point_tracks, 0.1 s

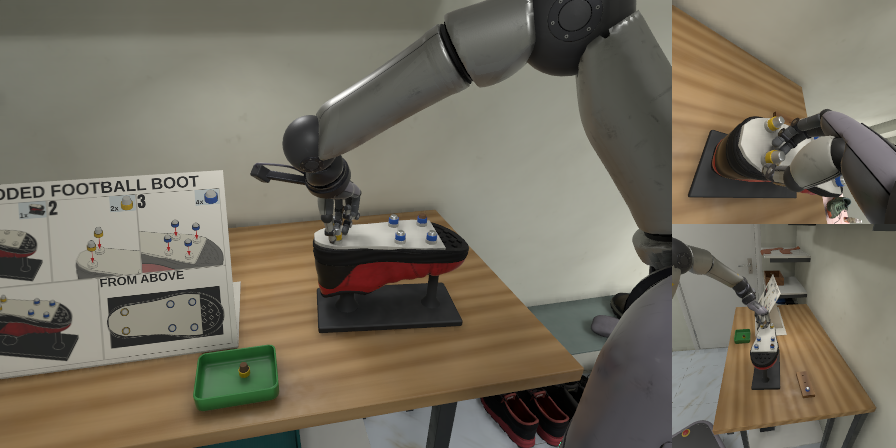R 1 13 676, 0 89 47, 44 -42 79, 20, tips 12 23 104, 20 55 105, 5 56 105, -9 35 50. Base. Camera 510, 0 -89 -47
0: (335.3, 161.2, 0.620)
1: (330.1, 236.2, 0.660)
2: (340.9, 225.7, 0.692)
3: (0.012, 0.023, 0.104)
4: (0.020, 0.055, 0.105)
5: (0.005, 0.056, 0.105)
6: (-0.009, 0.035, 0.050)
base: (0.000, 0.000, 0.000)

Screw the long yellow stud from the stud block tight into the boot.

0: (335.0, 161.9, 0.619)
1: (336.8, 237.8, 0.657)
2: (333.9, 225.7, 0.693)
3: (0.013, 0.023, 0.104)
4: (0.020, 0.056, 0.105)
5: (0.005, 0.057, 0.105)
6: (-0.008, 0.035, 0.054)
